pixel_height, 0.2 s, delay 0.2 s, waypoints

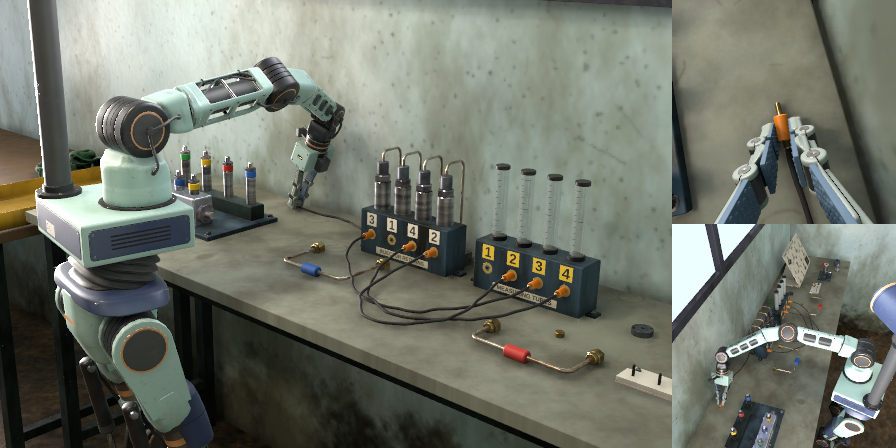R -102 675 2347, -30 91 29, 69 -1 72, 13. Base. Camera 700, 0 30 95, 100 -1 0

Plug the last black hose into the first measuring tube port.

R295196034500501501487 B500500500
